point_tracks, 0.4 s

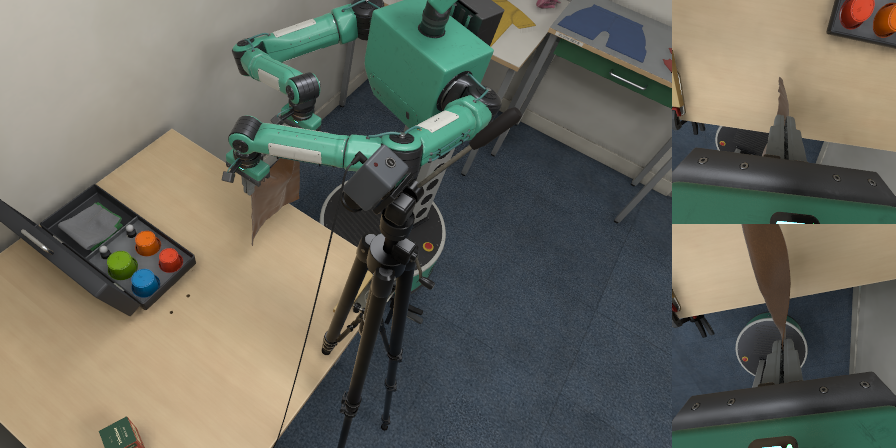R -109 -240 1538, -11 57 81, -82 -52 26, 2. L -239 -95 1417, -11 58 81, -81 -52 26, 2. Base. Camera 1418, 11 -58 -81
0: (300.4, 112.2, 1.441)
1: (301.2, 144.0, 1.535)
2: (295.3, 140.5, 1.541)
10: (246.6, 158.6, 1.319)
11: (244.9, 186.2, 1.420)
12: (251.0, 190.2, 1.414)
base: (0.000, 0.000, 0.000)

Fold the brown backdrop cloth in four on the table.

0: (301.3, 111.0, 1.443)
1: (301.7, 142.7, 1.538)
2: (296.4, 139.5, 1.543)
10: (246.6, 158.6, 1.319)
11: (245.2, 186.4, 1.419)
12: (250.8, 190.1, 1.414)
